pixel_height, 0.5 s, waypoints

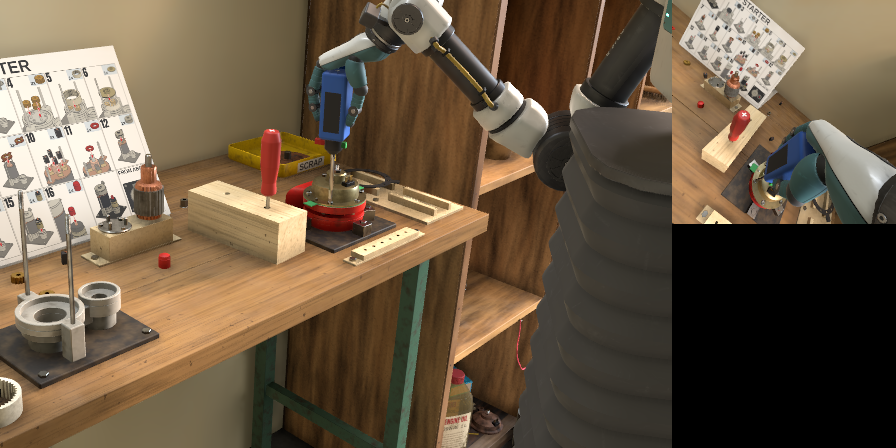R 25 351 1287, -4 100 -6, -85 -1 53, 37, tips 10 24 124, 22 73 125, 5 78 125, -13 71 121, -28 72 109. Base. Camera 557, 3 38 92, 100 -7 0

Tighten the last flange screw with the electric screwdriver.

R335113209499481500485t520535486i499485496m499486496r501496499l500500500 B500500500
